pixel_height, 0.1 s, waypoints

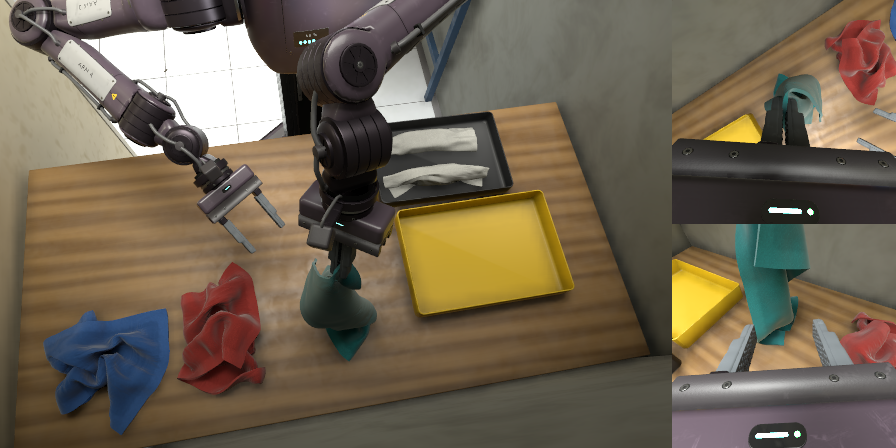R -105 808 260, 63 43 -64, -71 1 -70, 60. L 28 622 154, -3 90 -43, -89 17 42, 3. Base. Camera 1012, 3 94 33, 100 -3 0

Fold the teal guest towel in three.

R265234206500500500474 L340265390500501499497 B499500500
